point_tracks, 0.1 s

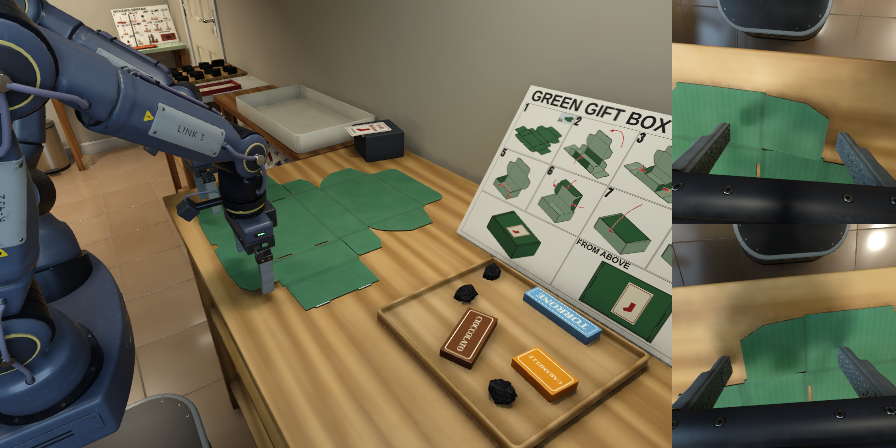R -143 71 763, 0 79 61, -49 -53 69, 110. L -285 -53 983, 12 90 42, -48 -31 82, 110. Base. Camera 478, -6 -85 -52
0: (244.7, 207.4, 0.690)
1: (267.6, 286.7, 0.718)
2: (240.4, 242.5, 0.808)
10: (195.0, 147.9, 0.934)
11: (202.0, 192.3, 1.037)
12: (215.8, 207.9, 0.930)
base: (0.000, 0.000, 0.000)

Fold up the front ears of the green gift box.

0: (244.8, 211.7, 0.704)
1: (267.3, 289.3, 0.732)
2: (240.5, 245.6, 0.822)
10: (198.1, 155.0, 0.933)
11: (204.7, 198.7, 1.036)
12: (218.9, 215.1, 0.929)
